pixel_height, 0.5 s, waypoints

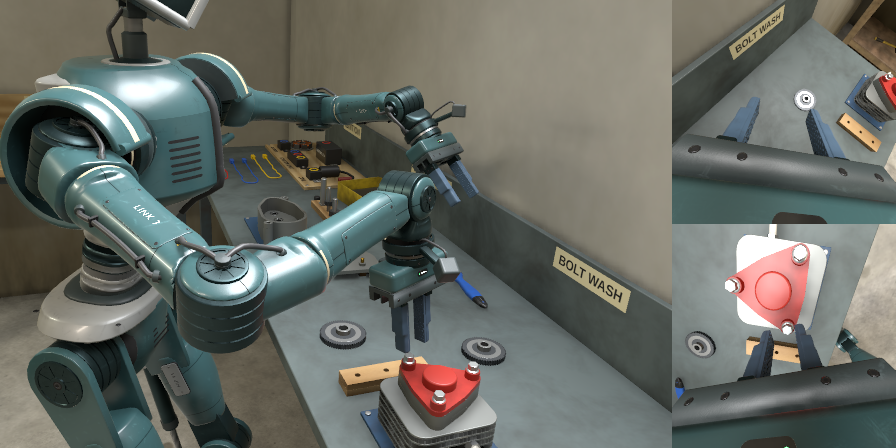R 128 457 733, 12 99 -5, -76 6 -65, 28. L 254 357 1079, 54 71 -46, -65 1 -76, 60. Base. Camera 606, 2 37 93, 100 -5 0

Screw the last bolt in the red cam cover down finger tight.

R414316176463457455500 L461194249 B500500500
